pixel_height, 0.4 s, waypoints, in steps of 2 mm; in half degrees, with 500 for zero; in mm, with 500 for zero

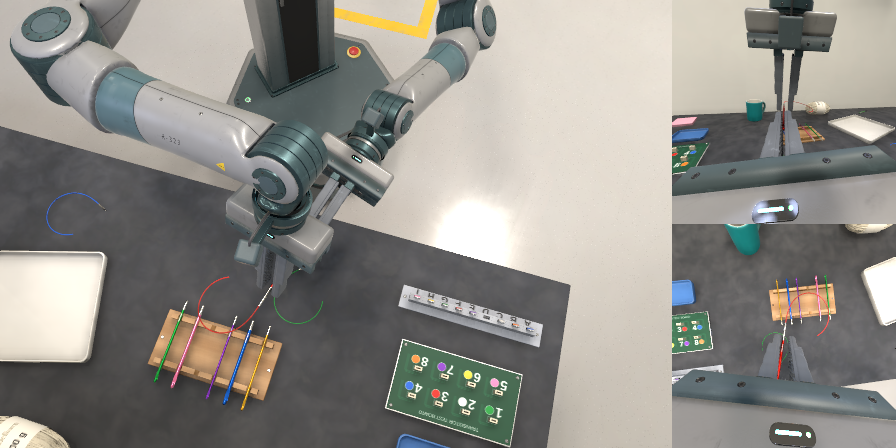R -94 753 193, -16 95 -26, -85 0 52, 14. L -52 760 258, -52 0 -85, -84 -19 51, 4. Camera 1775, 0 94 35, 100 0 0

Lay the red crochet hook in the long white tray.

R271281511500500500500 L301240507517500527496
